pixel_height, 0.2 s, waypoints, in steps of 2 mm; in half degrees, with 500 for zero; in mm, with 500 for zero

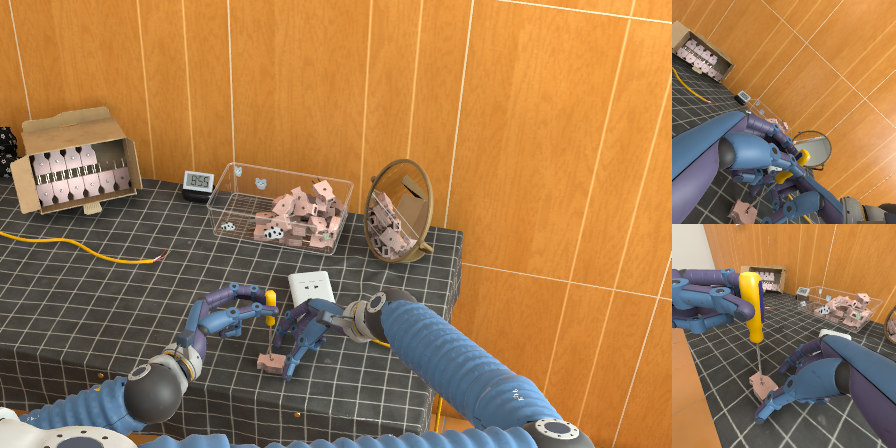R -45 1309 1238, -62 77 -17, -26 1 96, 37, tips 15 4 144, 15 78 142, 6 35 80, -9 31 70. L -76 1188 1230, 92 2 39, 39 3 -92, 13, tips 17 -27 145, 24 -55 142, 7 -54 142, -9 -29 61. Camera 1936, 2 64 77, 100 -3 0

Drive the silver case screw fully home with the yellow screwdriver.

R284355314500500500499t500500500i500500500m500500501r500500500 L264306374500488499487t501470497i498515494m498513493r500500500
